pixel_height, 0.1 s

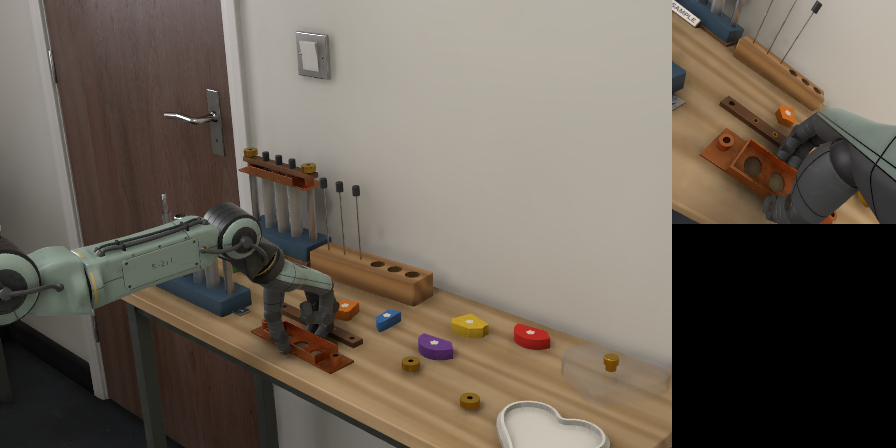R -98 729 1387, 1 100 1, 75 -1 66, 45, tips 20 25 148, 31 88 150, 9 89 150, -13 48 73. Base. Camera 749, -2 36 93, 100 5 0

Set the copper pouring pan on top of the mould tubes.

R299333025500500500485t501518496i499490499m500491498r500501498 B500500500
